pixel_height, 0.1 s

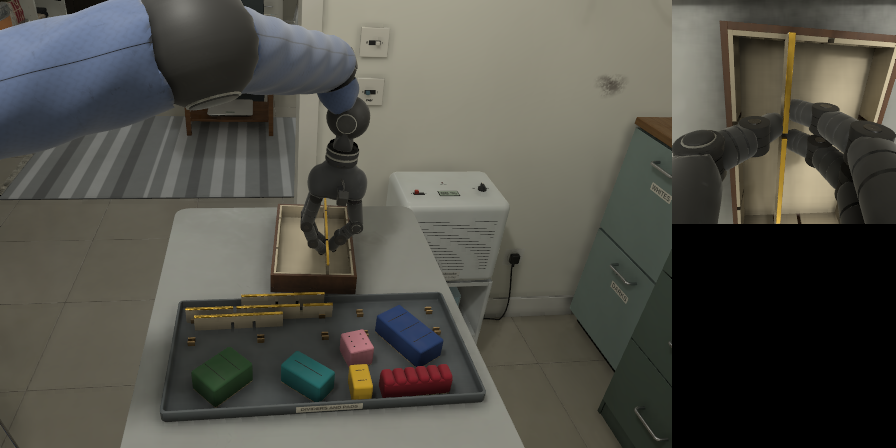R 20 611 918, -9 100 0, -100 -9 -4, 0, tips 0 -10 176, 15 11 177, -15 11 178. Base. Camera 677, 3 53 85, 100 -6 0

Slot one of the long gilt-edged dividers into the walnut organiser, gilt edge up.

R327242062t500527485i500479490m500478489 B500500500
